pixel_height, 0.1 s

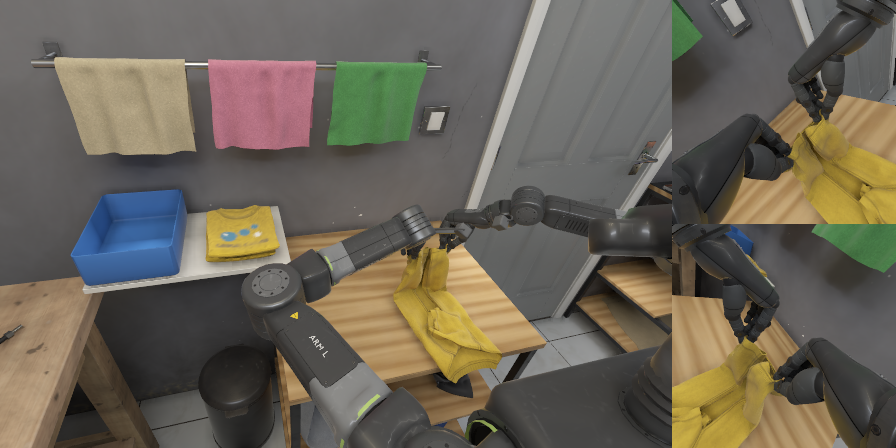R 328 564 719, -22 98 0, -74 -17 65, 0, tips 16 40 125, 22 52 126, 4 49 125, -12 47 122, -28 49 109. L 237 564 684, 17 98 14, -13 17 -98, 0, tips 14 -40 125, 22 -50 125, 3 -49 126, -13 -47 122, -28 -49 109. Base. Camera 731, 4 58 81, 100 -6 0

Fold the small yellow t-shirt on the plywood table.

R446245170501500500501t503531485i496480491m501493496r500501500l500501500 L415252170501500500500t505469485i497518491m502510495r500499500l500499500 B451495500
